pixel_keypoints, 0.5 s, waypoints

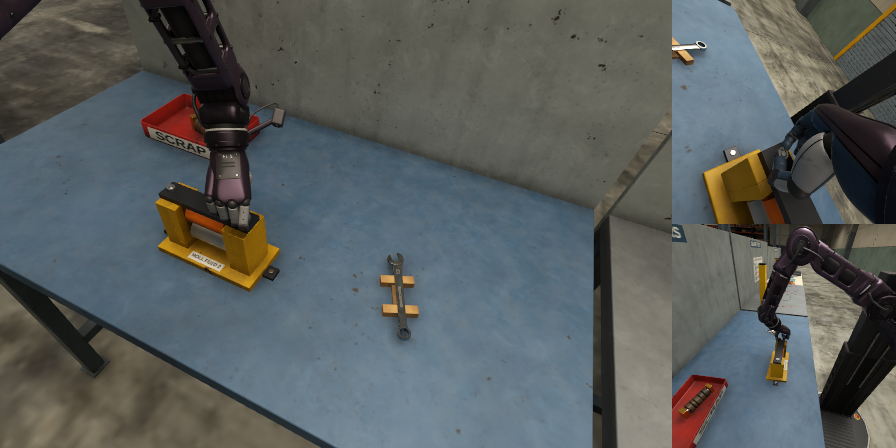R -145 -5 617, -5 69 73, 13 73 -68, 3, tips 15 27 90, 15 49 91, 5 36 58, -8 33 52, -17 33 47. Base. Camera 573, 5 -69 -72

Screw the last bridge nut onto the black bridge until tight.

R399401506415489498403494511t500507497i501493497m500500495r500501496l500501496 B500500500
